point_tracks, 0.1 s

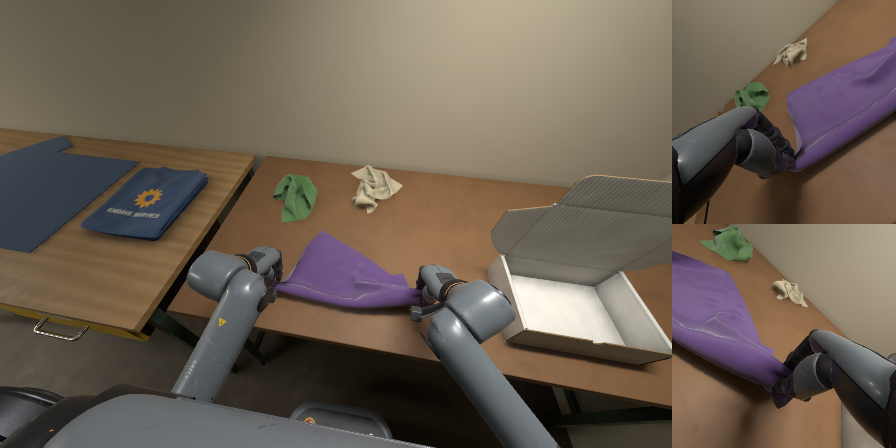R 210 174 591, 0 64 77, 4 -77 64, 0, tips 15 39 124, 24 51 125, 6 49 125, -13 48 121. L -157 139 624, 1 65 76, -25 74 -62, 0, tips 17 -36 125, 24 -51 125, 6 -50 126, -13 -47 121. Base. Head 9 49. Camera 624, 0 -66 -75
0: (437.3, 270.5, 0.498)
1: (422.2, 298.6, 0.584)
2: (420.6, 290.7, 0.597)
3: (0.015, 0.039, 0.124)
4: (0.024, 0.051, 0.125)
5: (0.006, 0.049, 0.125)
6: (-0.013, 0.048, 0.121)
10: (262.5, 250.9, 0.532)
11: (272.2, 280.5, 0.617)
12: (275.4, 273.6, 0.630)
13: (0.017, -0.036, 0.125)
14: (0.024, -0.051, 0.125)
15: (0.006, -0.050, 0.126)
16: (-0.013, -0.047, 0.121)
base: (0.000, 0.000, 0.000)
head: (0.151, 0.852)

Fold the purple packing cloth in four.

0: (436.9, 280.7, 0.493)
1: (421.9, 308.3, 0.578)
2: (420.4, 300.2, 0.591)
3: (0.021, 0.072, 0.109)
4: (0.022, 0.031, 0.116)
5: (0.006, 0.039, 0.120)
10: (260.8, 260.6, 0.526)
11: (270.3, 290.0, 0.610)
12: (273.5, 282.7, 0.623)
13: (0.021, -0.070, 0.110)
14: (0.023, -0.034, 0.117)
15: (0.006, -0.040, 0.120)
16: (-0.012, -0.047, 0.121)
